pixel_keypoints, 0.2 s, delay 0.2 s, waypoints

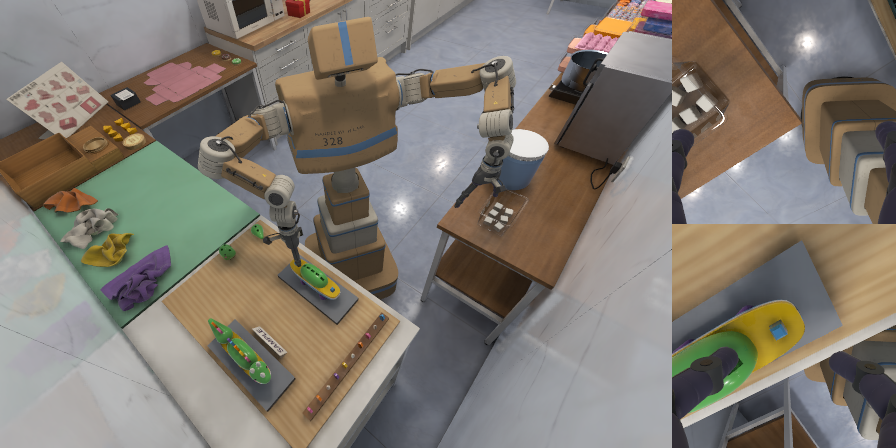R -141 106 1143, 6 61 79, -30 -75 60, 65, tips 0 -41 146, 0 41 146. L 495 -88 1136, 6 61 79, -96 26 -13, 126, tips 0 75 146, 0 -74 147. Base. Camera 1915, -7 -61 -79

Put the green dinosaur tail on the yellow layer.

R446506527462547530444526521t500499500i500501500 L649424500620469500657454500
